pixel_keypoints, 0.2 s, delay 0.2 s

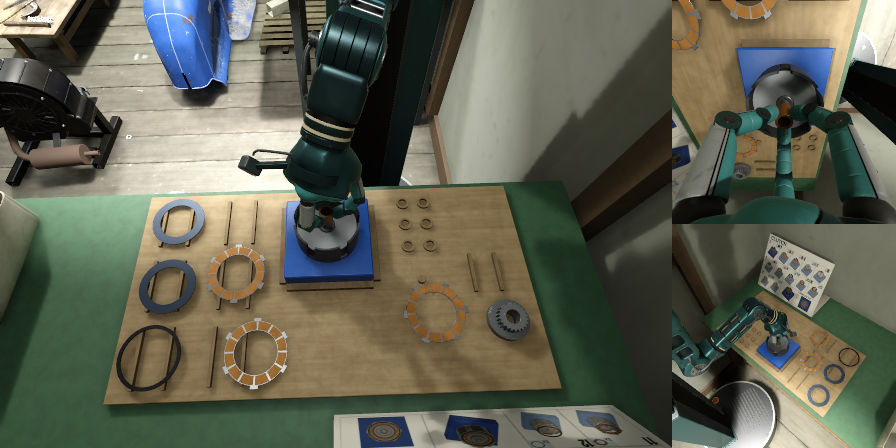R -16 -19 567, 1 47 88, 47 -78 41, 17, tips 0 -16 152, 14 8 152, -15 9 152. Base. Camera 1450, -1 -46 -89

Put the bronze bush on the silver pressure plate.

R487416521486493522492477511t500508496i489494495m510493494 B500500500
